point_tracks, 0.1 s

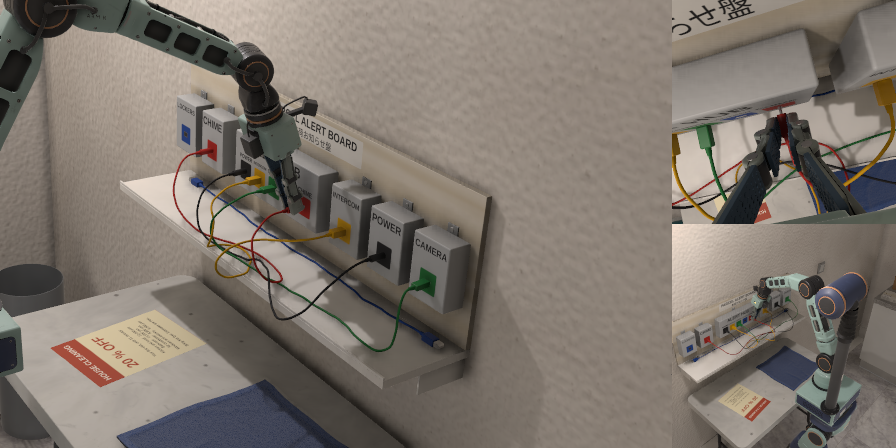R -81 -42 1810, 22 77 59, 60 37 -71, 10. Base. Camera 835, 7 -91 -41
0: (273.5, 145.7, 1.739)
1: (285.7, 197.0, 1.821)
2: (295.3, 203.0, 1.799)
base: (0.000, 0.000, 0.000)

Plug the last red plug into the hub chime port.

0: (276.8, 145.6, 1.742)
1: (291.2, 197.3, 1.821)
2: (297.5, 201.3, 1.807)
